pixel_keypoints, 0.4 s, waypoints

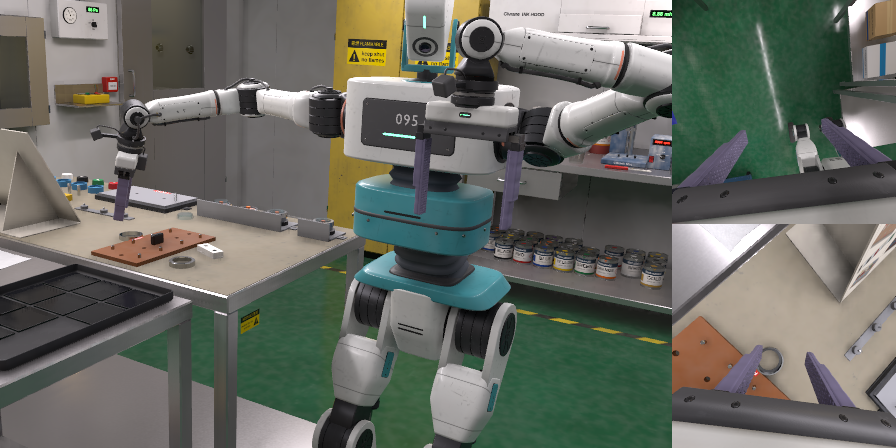R -557 -38 1760, -25 89 38, -14 -42 90, 74. L 193 -16 1044, -5 97 25, -85 -17 50, 128. Base. Camera 512, 5 -97 -25

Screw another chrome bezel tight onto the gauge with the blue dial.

R305435492280500500300479499 L631367500
